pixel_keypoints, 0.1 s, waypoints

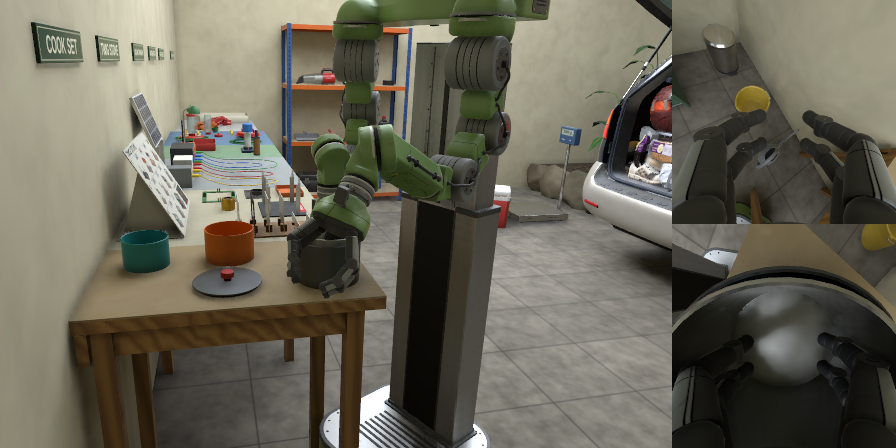R -19 77 1277, -2 95 30, -66 21 -72, 71, tips 18 -41 146, 18 46 147, -18 48 148, -18 -46 147. L -39 88 811, -43 86 -28, -90 -38 23, 40, tips 18 28 146, 18 -28 146, -18 -28 146, -18 28 146. Base. Camera 516, 2 -95 -30

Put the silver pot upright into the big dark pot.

R492489506505550509477566502t500494499i500507499m500507499r500493499 L507485500t500500500i500500500m500500500r500500500 B500500500
